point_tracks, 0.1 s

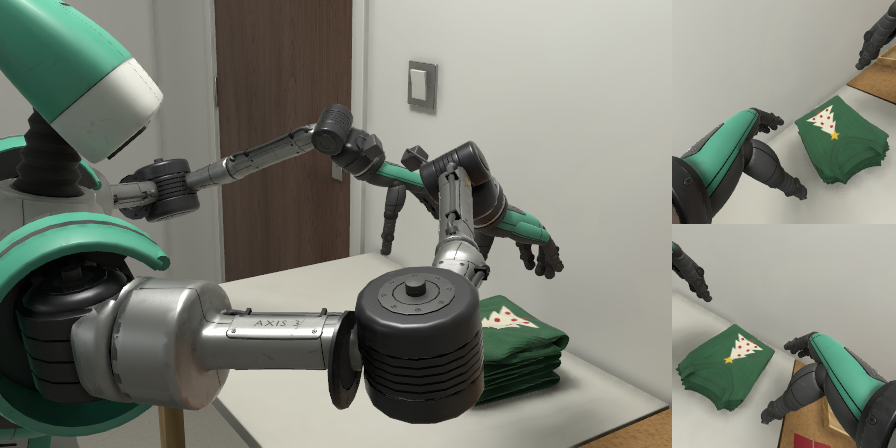R 223 72 1041, 4 86 51, 84 -30 44, 96, tips 15 -12 123, 21 104 125, 4 106 126, -13 107 122, -28 105 102. L 131 23 1218, 18 96 21, -92 24 -30, 96, tips 15 12 123, 21 -105 124, 4 -106 125, -13 -107 122, -28 -104 102. Base. Camera 593, 1 -95 -30
0: (508.1, 198.0, 0.980)
1: (468.2, 291.1, 1.015)
2: (533.0, 262.6, 1.067)
3: (0.015, -0.012, 0.123)
4: (0.021, 0.104, 0.125)
5: (0.004, 0.106, 0.126)
6: (-0.013, 0.107, 0.122)
7: (-0.028, 0.105, 0.102)
10: (406.4, 162.8, 1.193)
11: (385.4, 246.7, 1.200)
12: (451.2, 228.7, 1.235)
13: (0.015, 0.012, 0.123)
14: (0.021, -0.105, 0.124)
15: (0.004, -0.106, 0.125)
16: (-0.013, -0.107, 0.122)
17: (-0.028, -0.104, 0.102)
base: (0.000, 0.000, 0.000)

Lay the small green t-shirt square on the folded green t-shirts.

done
